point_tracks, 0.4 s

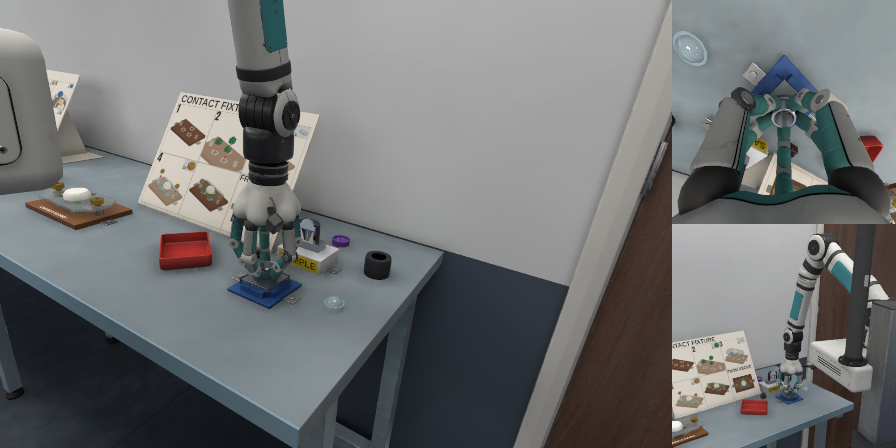R -116 71 668, -8 92 37, -77 -30 57, 26, tips 0 -21 146, 20 -6 146, 12 17 146, -12 17 146, -20 -7 146. Base. Camera 370, 8 -92 -38
0: (266.9, 197.4, 0.623)
1: (274.8, 270.3, 0.655)
2: (256.5, 260.4, 0.681)
3: (0.000, -0.021, 0.146)
4: (0.020, -0.006, 0.146)
5: (0.012, 0.017, 0.146)
6: (-0.012, 0.017, 0.146)
7: (-0.020, -0.007, 0.146)
base: (0.000, 0.000, 0.000)

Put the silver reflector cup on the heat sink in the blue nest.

0: (266.4, 197.3, 0.623)
1: (275.0, 270.7, 0.654)
2: (255.3, 260.0, 0.682)
3: (0.000, -0.023, 0.145)
4: (0.022, -0.007, 0.145)
5: (0.013, 0.019, 0.145)
6: (-0.014, 0.018, 0.145)
7: (-0.022, -0.007, 0.145)
